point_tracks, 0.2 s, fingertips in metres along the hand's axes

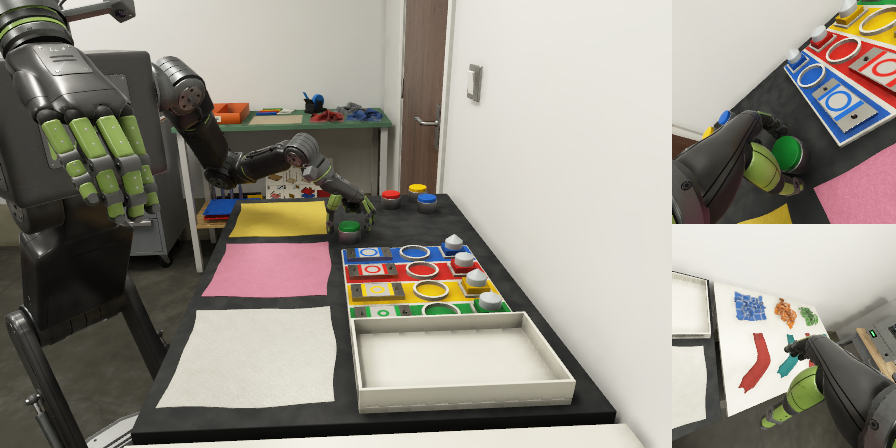R -217 -32 463, 2 92 39, 77 24 -59, 96, tips 15 -12 123, 21 106 124, 4 106 125, -13 107 122, -28 104 102. L 33 8 1172, 4 92 40, -100 6 -2, 74, tips 15 -2 125, 24 -91 126, 6 -91 125, -10 -41 66, -21 -39 59. Base. Camera 494, -2 -92 -38
0: (84.7, 59.4, 0.416)
1: (84.7, 178.9, 0.497)
2: (143.4, 202.1, 0.428)
3 thumb: (0.015, -0.012, 0.123)
4 index: (0.021, 0.106, 0.124)
5 middle: (0.004, 0.106, 0.125)
6 ring: (-0.013, 0.107, 0.122)
7 little: (-0.028, 0.104, 0.102)
10: (346.7, 179.8, 1.124)
11: (329.3, 227.4, 1.171)
12: (367.3, 225.2, 1.173)
13 thumb: (0.015, -0.002, 0.125)
14 index: (0.024, -0.091, 0.126)
15 middle: (0.006, -0.091, 0.125)
16 ring: (-0.010, -0.041, 0.066)
17 little: (-0.021, -0.039, 0.059)
base: (0.000, 0.000, 0.000)

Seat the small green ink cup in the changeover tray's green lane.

0: (84.5, 59.3, 0.417)
1: (84.6, 178.9, 0.497)
2: (143.4, 201.9, 0.428)
10: (346.7, 180.9, 1.125)
11: (329.4, 228.4, 1.172)
12: (367.2, 226.2, 1.174)
17 little: (-0.021, -0.039, 0.060)
